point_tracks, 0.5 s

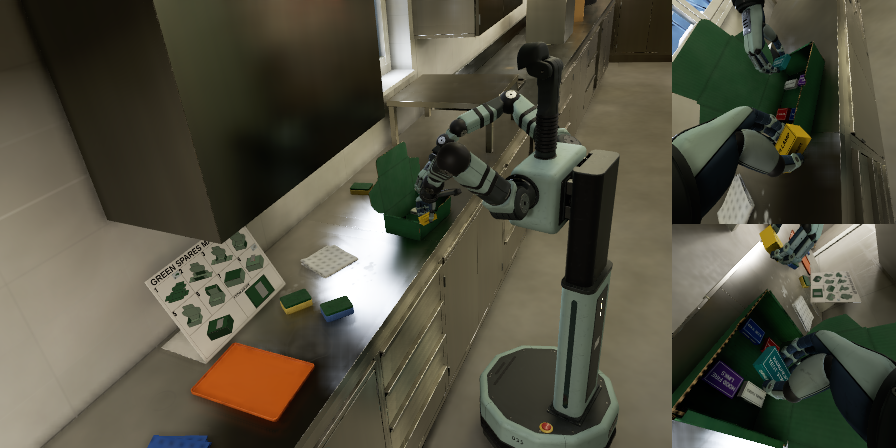R 360 -128 2114, 3 81 58, -77 39 -51, 31, tips 13 17 105, 17 61 105, 3 61 105, -10 60 102. L 330 -24 1912, 14 87 47, 24 43 -87, 23, tips 13 -21 104, 18 -58 105, 3 -56 105, -10 -55 102. Base. Camera 1975, -14 -87 -48
0: (428.7, 163.8, 2.044)
1: (430.8, 188.3, 2.127)
2: (422.0, 192.9, 2.101)
3: (0.013, 0.017, 0.105)
4: (0.017, 0.061, 0.105)
5: (0.003, 0.061, 0.105)
6: (-0.010, 0.060, 0.102)
10: (425.7, 185.9, 1.856)
11: (430.0, 219.0, 1.893)
12: (425.3, 213.8, 1.931)
13: (0.013, -0.021, 0.104)
14: (0.018, -0.058, 0.105)
15: (0.003, -0.056, 0.105)
16: (-0.010, -0.055, 0.102)
base: (0.000, 0.000, 0.000)

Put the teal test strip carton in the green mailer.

0: (411.9, 178.7, 2.063)
1: (411.0, 202.6, 2.145)
2: (406.3, 206.6, 2.122)
3: (0.013, 0.034, 0.100)
4: (0.017, 0.051, 0.103)
5: (0.004, 0.055, 0.103)
6: (-0.010, 0.058, 0.102)
10: (425.7, 186.0, 1.855)
11: (429.2, 218.1, 1.899)
12: (426.1, 214.8, 1.924)
13: (0.012, -0.033, 0.101)
14: (0.017, -0.054, 0.104)
15: (0.004, -0.051, 0.103)
16: (-0.010, -0.052, 0.102)
